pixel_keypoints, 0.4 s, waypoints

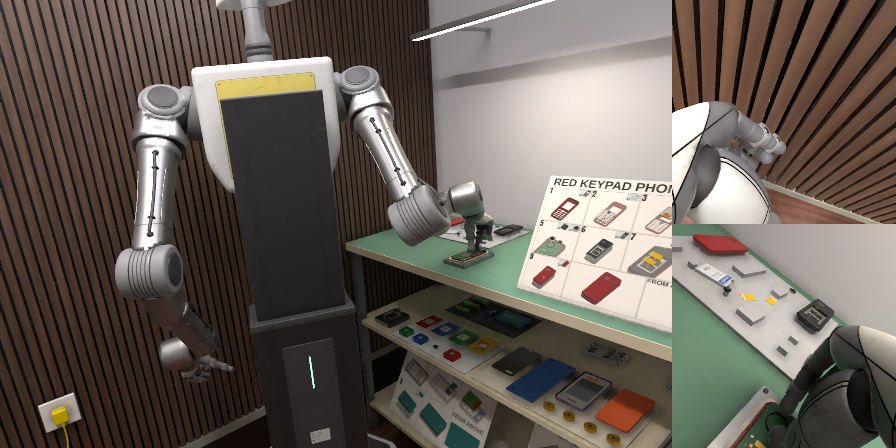R 437 76 1305, 9 93 36, 66 -33 68, 3, tips 17 36 122, 18 64 124, 7 48 73, -11 45 64. L -357 440 1263, 64 45 63, 77 -31 -56, 104, tips 9 10 133, 25 -112 135, 6 -113 135, -11 -113 131. Base. Camera 1319, -11 -96 -25

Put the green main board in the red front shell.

R641483499637537504638534499t500504499i500496499m500500500r500500500 L348700500395711500370718500m500500500 B500500500
